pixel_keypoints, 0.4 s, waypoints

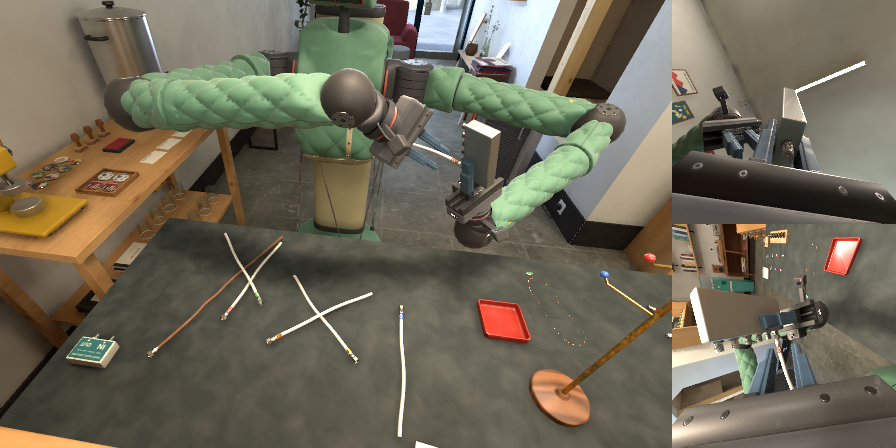R 190 -128 600, 82 34 46, -50 81 30, 22. L 254 -116 584, -31 -62 -72, 81 -57 14, 22. Camera 1407, 3 -76 -65

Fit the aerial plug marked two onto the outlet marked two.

R504371457563407460549436461 L636469499640401496633409502
